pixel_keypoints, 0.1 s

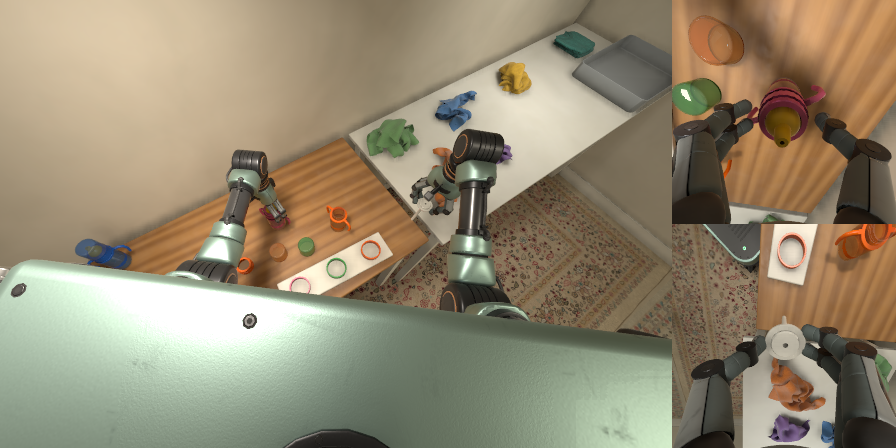R 254 -56 732, -13 41 90, -68 -70 22, 37, tips 0 -27 145, 12 27 147, -12 27 146. L -216 -50 863, 0 43 90, -70 -64 30, 69, tips 0 44 145, 12 -43 146, -12 -43 146. Base. Camera 874, 0 -42 -91

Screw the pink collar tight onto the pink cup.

R610434500594476502583462498t500513497i500490498m500490497 L426448500421471492448483508t500500500i500499500m500499500 B500500500
